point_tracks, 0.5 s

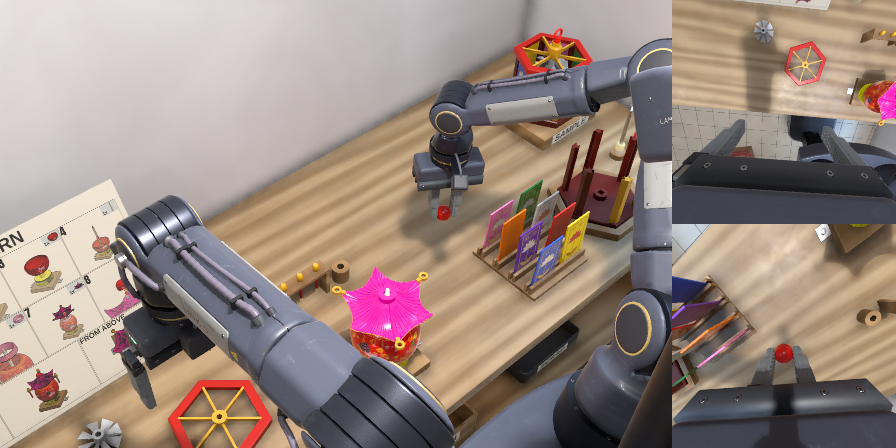R 188 -26 1455, 1 69 72, -99 12 -10, 25. L -169 169 976, 1 69 72, 77 -47 44, 110. Base. Camera 1160, -1 -69 -72
0: (448.4, 157.1, 1.368)
1: (454.8, 206.9, 1.457)
2: (429.8, 209.9, 1.453)
10: (175.8, 303.2, 0.889)
11: (236.2, 337.8, 1.004)
12: (142.9, 398.2, 0.947)
base: (0.000, 0.000, 0.000)

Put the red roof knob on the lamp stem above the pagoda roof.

0: (426.4, 174.9, 1.260)
1: (430.4, 225.7, 1.352)
2: (412.2, 232.9, 1.342)
10: (175.7, 303.4, 0.889)
11: (236.2, 337.9, 1.004)
12: (142.9, 398.4, 0.947)
